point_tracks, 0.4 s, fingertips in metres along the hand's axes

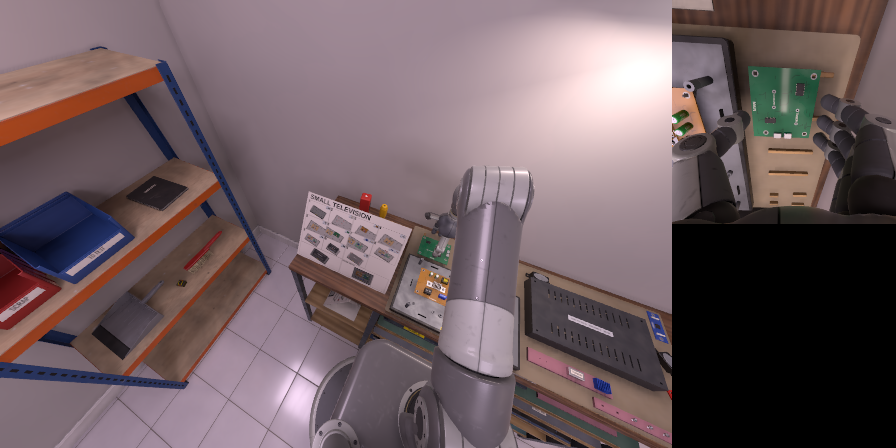R 447 80 973, 0 61 79, 45 -71 55, 92, tips 0 -59 176, 30 57 178, 0 57 178, -30 56 178. Base. Head 28 52. Camera 1742, 0 -62 -79
0: (448.9, 224.7, 0.878)
1: (435.3, 251.5, 0.942)
2: (440.5, 232.1, 1.004)
3 thumb: (0.000, -0.059, 0.176)
4 index: (0.030, 0.057, 0.178)
5 middle: (0.000, 0.057, 0.178)
6 ring: (-0.030, 0.056, 0.178)
base: (0.000, 0.000, 0.000)
head: (0.488, 0.907)

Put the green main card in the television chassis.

0: (446.8, 228.3, 0.897)
1: (433.5, 254.4, 0.961)
2: (438.8, 235.1, 1.022)
3 thumb: (0.000, -0.060, 0.176)
6 ring: (-0.030, 0.057, 0.178)
head: (0.485, 0.907)
